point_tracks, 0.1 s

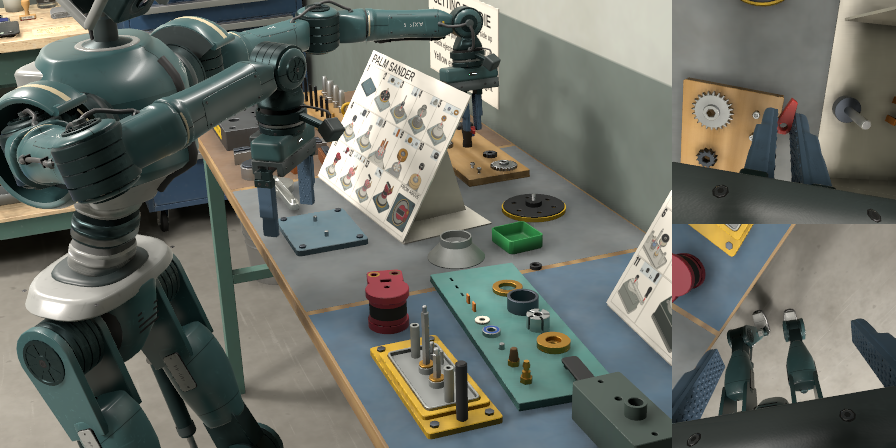R -65 -18 1517, 6 92 39, -38 38 -84, 110. L 280 -205 2224, 10 96 25, -96 15 -22, 13. Base. Camera 832, -6 -92 -39
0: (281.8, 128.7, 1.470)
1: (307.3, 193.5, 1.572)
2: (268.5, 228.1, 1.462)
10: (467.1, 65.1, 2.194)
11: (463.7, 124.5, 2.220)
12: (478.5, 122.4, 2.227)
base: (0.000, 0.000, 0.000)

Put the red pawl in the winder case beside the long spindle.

0: (281.7, 128.4, 1.471)
1: (307.2, 193.2, 1.572)
2: (268.4, 227.7, 1.463)
10: (467.1, 65.2, 2.195)
11: (466.5, 124.2, 2.222)
12: (475.6, 122.9, 2.227)
base: (0.007, -0.008, 0.003)
